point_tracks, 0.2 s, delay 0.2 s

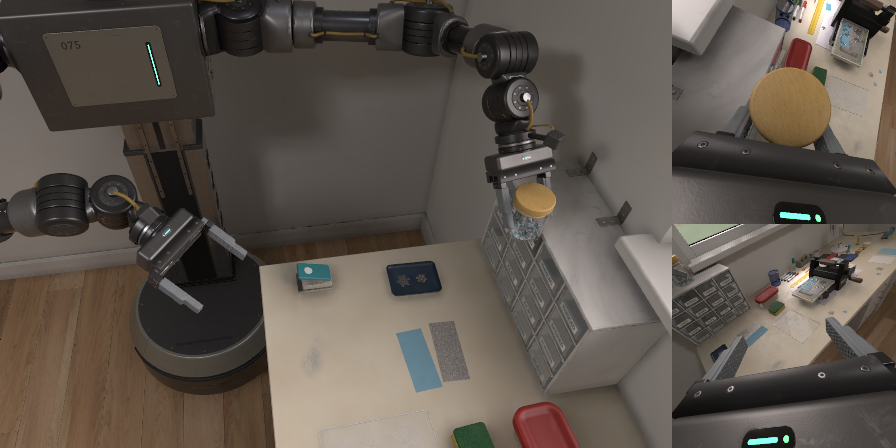R -193 88 899, 81 59 0, -49 66 -57, 110. L 345 -14 989, 21 96 16, -95 24 -22, 69. Camera 1084, 1 -65 -76
0: (157.8, 233.5, 0.900)
1: (240.1, 249.3, 0.937)
2: (191.7, 306.4, 0.862)
10: (516.4, 149.5, 0.970)
11: (505.0, 221.1, 0.980)
12: (547.9, 209.5, 0.999)

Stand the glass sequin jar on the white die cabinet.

0: (157.4, 233.5, 0.900)
1: (239.8, 249.3, 0.936)
2: (191.4, 306.4, 0.862)
10: (545.9, 134.1, 1.004)
11: (546.6, 203.2, 1.014)
12: (577.4, 188.2, 1.040)
